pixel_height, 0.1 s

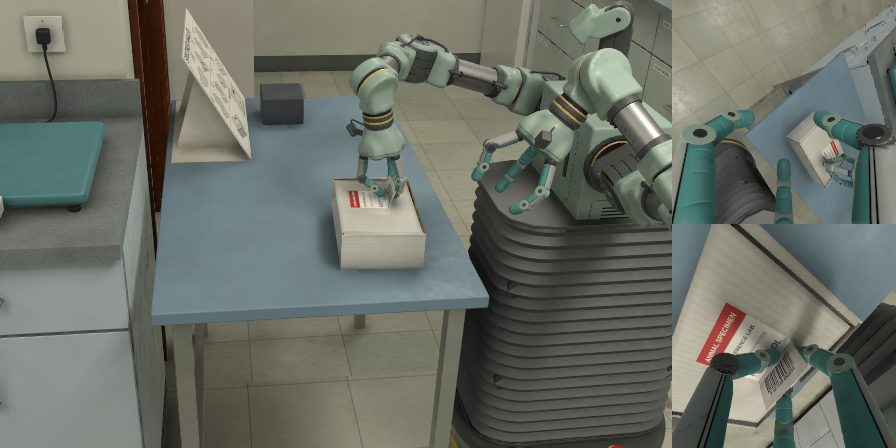R 128 777 1546, 17 98 3, 97 -17 16, 15, tips 0 -14 144, 14 8 145, -15 9 145. L 289 618 1247, -58 81 -8, -80 -59 -9, 75, tips 0 46 146, 40 -23 147, -39 -23 146. Base. Camera 867, 1 49 87, 100 -3 0

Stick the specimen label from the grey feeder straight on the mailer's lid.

R386189089500500500517t500486505i506503502m497502502 L498187249500500500501t500500500i500500500m500500500 B500500500
